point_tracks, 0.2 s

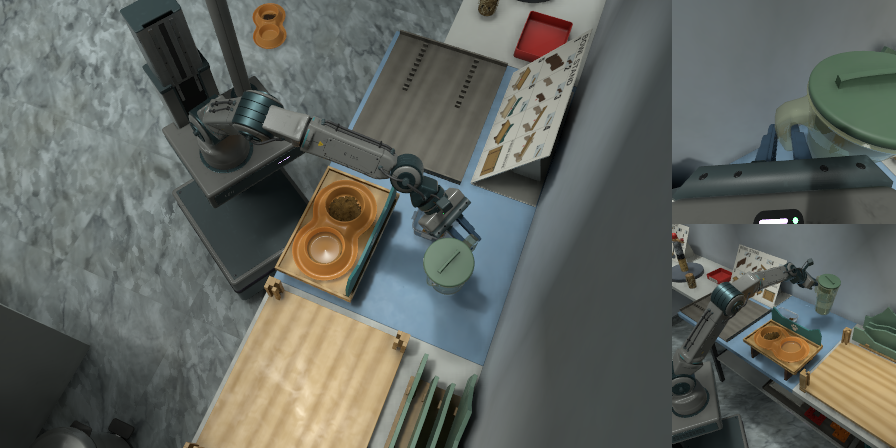R 309 39 1318, 69 67 27, -68 73 -7, 18. Base. Camera 1502, -4 -39 -92
0: (436.3, 204.4, 1.285)
1: (475.6, 233.9, 1.319)
2: (464.5, 246.1, 1.316)
base: (0.000, 0.000, 0.000)

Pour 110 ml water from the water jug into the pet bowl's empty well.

0: (443.9, 211.4, 1.293)
1: (481.4, 239.5, 1.332)
2: (476.9, 246.4, 1.328)
